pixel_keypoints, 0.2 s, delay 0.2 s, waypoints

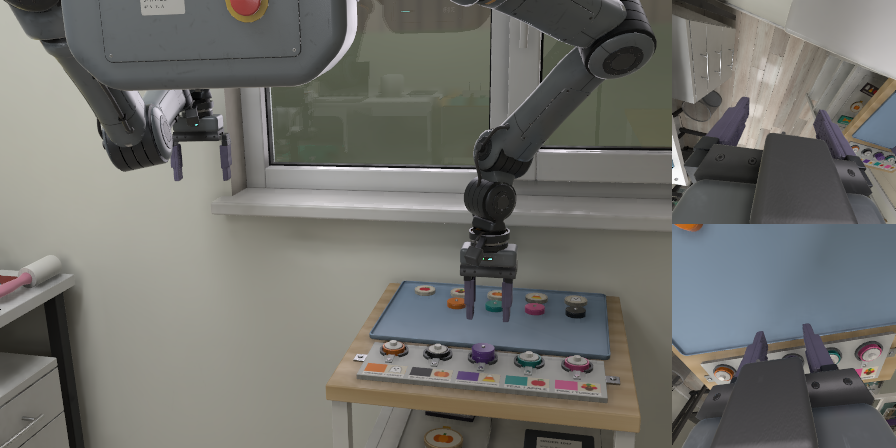R 271 157 1377, 4 96 27, 96 4 -28, 52. L -280 -104 1623, 4 96 27, 99 0 -13, 94. Base. Camera 586, -4 -96 -27

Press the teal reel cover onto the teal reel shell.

R656515568636603566675607567 L362339500 B500500500
